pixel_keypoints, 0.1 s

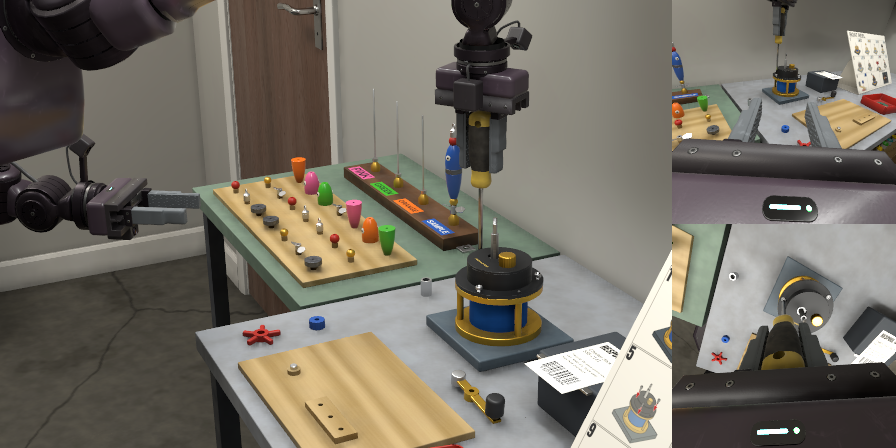R 188 -83 1451, 4 93 36, 81 18 -56, 33. L -208 -21 1540, 98 4 -20, -20 37 -91, 49. Base. Camera 693, -4 -93 -36

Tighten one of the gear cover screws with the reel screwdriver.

R645270501635405492651405510 L268471500 B500500500
